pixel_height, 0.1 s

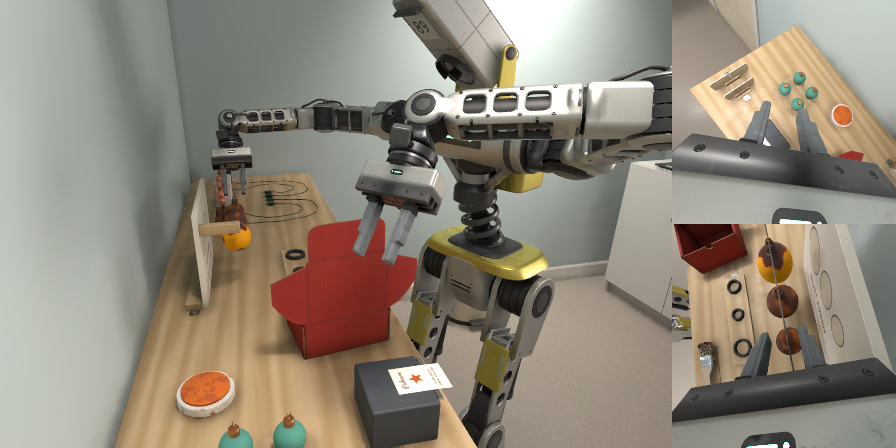R -286 366 1205, 12 80 -59, -98 0 -21, 37. L 50 255 554, -39 77 -51, -79 0 61, 36. Base. Camera 585, 0 36 93, 100 1 0

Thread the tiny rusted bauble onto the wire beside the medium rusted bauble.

R245181241500499500504 L375249331
